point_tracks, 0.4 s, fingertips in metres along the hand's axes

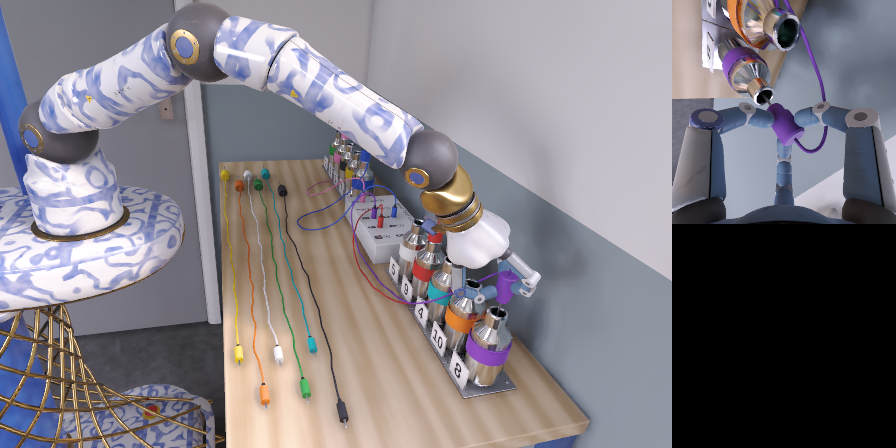R 257 97 641, 57 70 43, 82 -54 -20, 26, tips 0 -21 131, 19 10 131, -18 11 131. Base. Camera 559, 6 -88 -47
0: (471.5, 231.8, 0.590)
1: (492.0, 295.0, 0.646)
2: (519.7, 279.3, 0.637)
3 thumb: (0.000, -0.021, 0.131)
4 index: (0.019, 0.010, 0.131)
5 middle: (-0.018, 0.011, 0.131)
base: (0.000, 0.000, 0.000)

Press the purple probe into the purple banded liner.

0: (469.6, 239.3, 0.596)
1: (494.1, 298.9, 0.650)
2: (512.9, 288.3, 0.644)
3 thumb: (0.000, -0.020, 0.131)
4 index: (0.009, 0.007, 0.125)
5 middle: (-0.008, 0.008, 0.126)
